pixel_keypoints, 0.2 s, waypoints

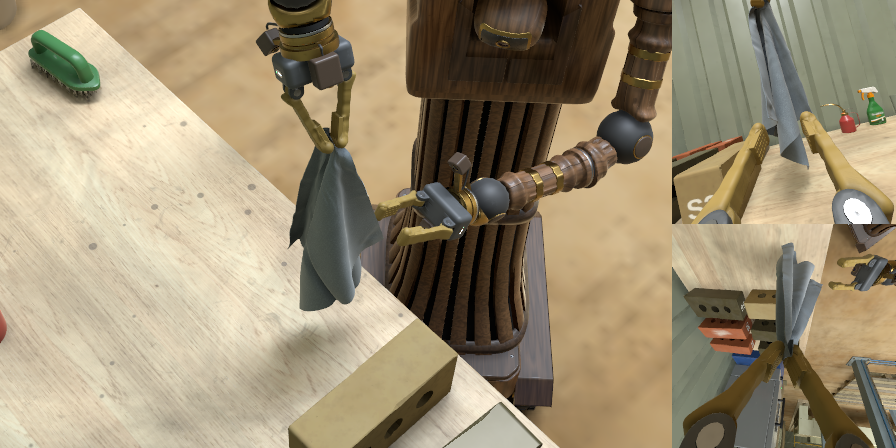R -7 -104 1286, 19 83 52, 88 -38 28, 2. L 89 -1 1555, -73 18 -66, -58 -66 47, 41. Camera 1422, 1 -58 -82

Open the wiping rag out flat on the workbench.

R467242497487377499498368499 L607487504545479500569519500
